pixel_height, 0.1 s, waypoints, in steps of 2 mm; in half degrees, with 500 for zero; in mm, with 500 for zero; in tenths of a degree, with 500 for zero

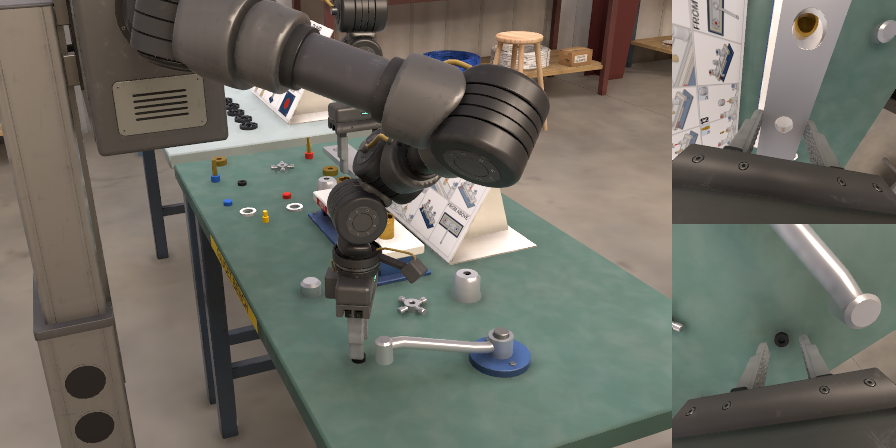R 18 609 913, 0 100 0, -16 0 -99, 42. L 34 486 1329, 0 100 1, -93 0 -36, 55. Base. Camera 1505, -1 42 91, 100 2 0

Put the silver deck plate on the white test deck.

R357339448500500500500 L362171505500499499490 B501500500
